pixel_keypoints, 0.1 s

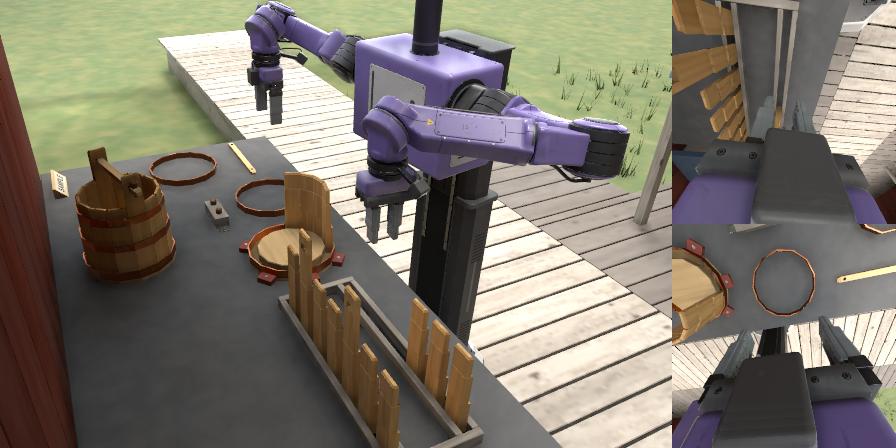R -170 -282 1488, -2 85 52, -43 -48 76, 94. L 85 15 1071, -2 85 53, 93 -18 32, 30. Base. Camera 1595, 1 -85 -52

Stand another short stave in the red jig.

R430262500 L567448445575535448550544446 B500500500
